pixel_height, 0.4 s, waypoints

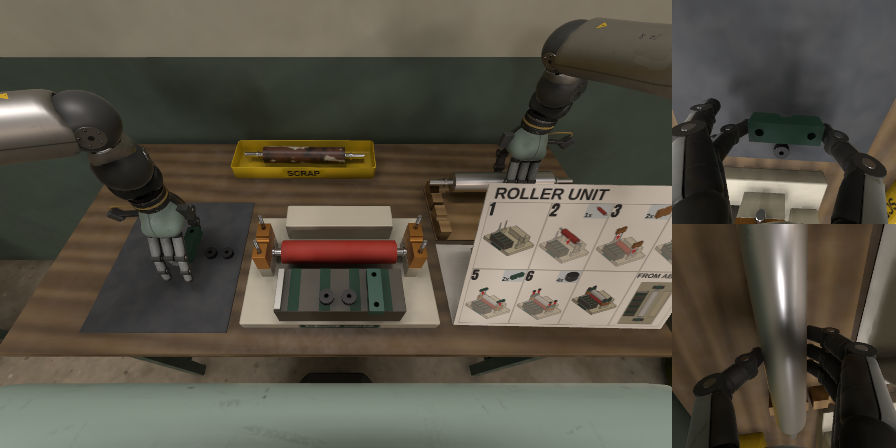R 420 508 487, -1 100 -9, -1 -9 -100, 43, tips 0 -30 144, 23 30 147, 0 30 147, -23 31 147. L -327 527 313, -1 100 0, 0 0 100, 73, tips 0 48 145, 23 -78 145, 0 -43 147, -23 -82 144. Base. Head 0 55. Camera 559, 0 82 57, 100 0 0

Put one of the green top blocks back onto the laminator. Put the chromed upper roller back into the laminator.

R492166105501500500485t500538482i500476493m500476493r500476493 L190222110500500500485t500455487i500499500m500561471r500500500 B500500500
